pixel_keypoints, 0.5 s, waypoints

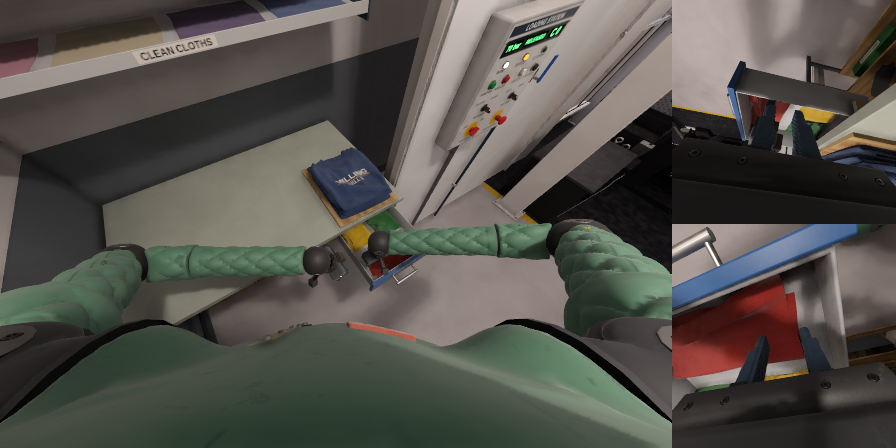R 166 166 980, 4 48 88, -90 41 -17, 40. L 29 157 853, 42 23 88, -53 -72 44, 22. Base. Head 0 58. Camera 1665, 0 -52 -85

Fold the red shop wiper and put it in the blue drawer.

R537547539 L492556500 B500500500 E500499
